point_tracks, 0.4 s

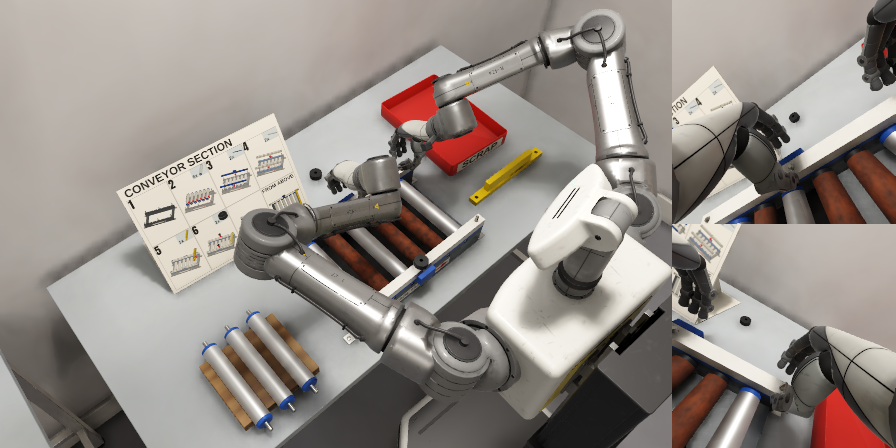R 182 -170 1567, -9 64 76, -64 -62 45, 39, tips 14 23 134, 25 78 135, 6 78 135, -12 79 132. L 38 -78 1507, -1 53 85, 65 65 -40, 47, tips 13 -19 134, 25 -82 135, 6 -82 135, -11 -83 131. Base. Camera 1303, -3 -58 -82
0: (412.0, 123.9, 1.476)
1: (411.1, 165.2, 1.554)
2: (395.9, 152.5, 1.580)
3: (0.014, 0.023, 0.134)
4: (0.025, 0.078, 0.135)
5: (0.006, 0.078, 0.135)
6: (-0.012, 0.079, 0.132)
10: (351.4, 163.2, 1.405)
11: (358.5, 200.7, 1.493)
12: (341.2, 184.2, 1.520)
13: (0.013, -0.019, 0.134)
14: (0.025, -0.082, 0.135)
15: (0.006, -0.082, 0.135)
16: (-0.011, -0.083, 0.131)
base: (0.000, 0.000, 0.000)

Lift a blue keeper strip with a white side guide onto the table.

0: (411.9, 124.8, 1.478)
1: (411.0, 166.0, 1.556)
2: (395.8, 153.3, 1.583)
10: (351.5, 164.1, 1.408)
11: (358.7, 201.6, 1.495)
12: (341.3, 185.1, 1.523)
13: (0.014, -0.019, 0.134)
